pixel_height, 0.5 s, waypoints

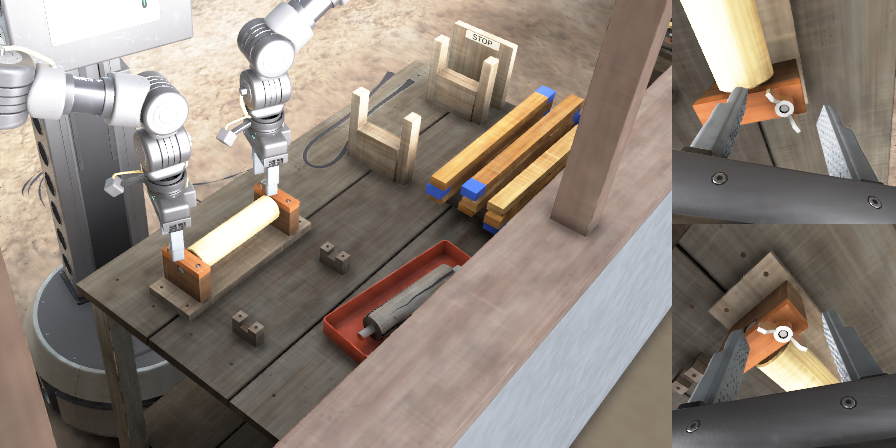R -228 1050 1095, 0 100 0, -40 0 92, 62. L -76 1050 1278, 0 100 0, -41 0 91, 59. Base. Camera 1164, 4 67 74, 100 -6 0

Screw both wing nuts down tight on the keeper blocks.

R168227144500500500528 L264163144500502500531 B500500500
